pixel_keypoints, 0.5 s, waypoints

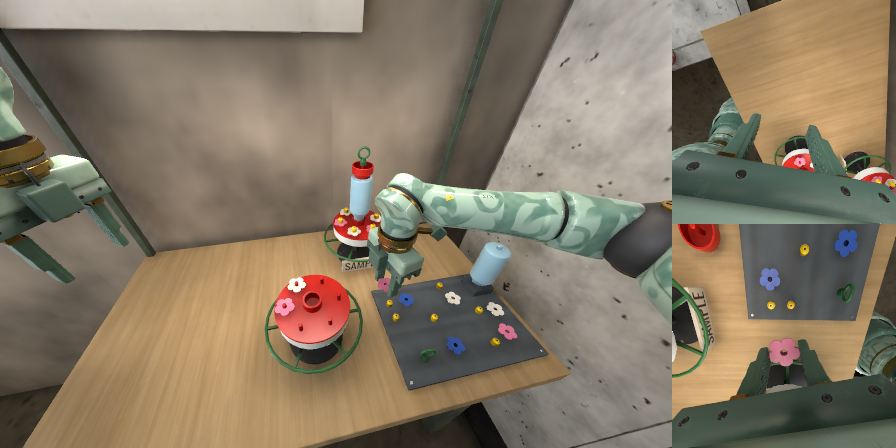R 110 129 491, 0 79 61, 43 55 -71, 37. L -339 42 311, 0 78 62, 31 -59 74, 60. Base. Head 0 38. Camera 541, 0 -79 -61

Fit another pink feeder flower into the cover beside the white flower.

R501493457498556438503565491 L179426500286517500221576500 B500500500 E499500
